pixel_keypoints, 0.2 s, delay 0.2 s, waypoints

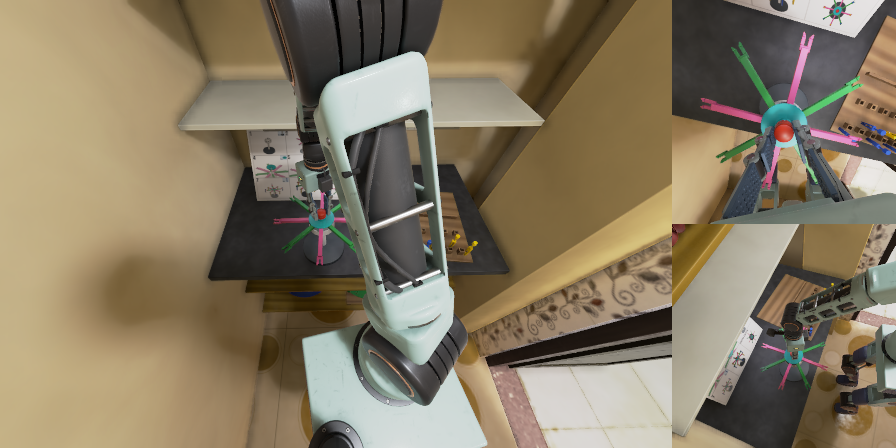R -47 -40 705, 0 60 80, 86 -40 30, 30. Camera 753, 0 -60 -80

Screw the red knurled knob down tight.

R482437499475486497493473502
